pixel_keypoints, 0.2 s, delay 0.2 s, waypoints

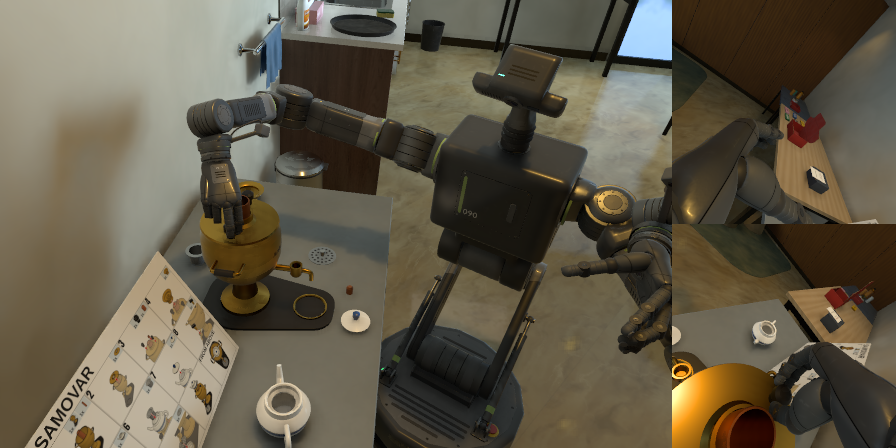R -218 3 1041, -6 80 60, 31 59 -75, 20, tips 15 28 124, 23 62 124, 6 65 125, -10 40 59, -21 40 54. L 350 101 663, -95 30 -10, -27 -58 77, 96, tips 15 12 123, 21 -106 124, 4 -106 125, -13 -107 122, -28 -104 102. Base. Camera 921, 6 -80 -60

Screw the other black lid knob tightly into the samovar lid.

R392428501400497495392506507t502516496i499495499m499489496r500501498l500501499 L838568501732569500790660501 B500500500
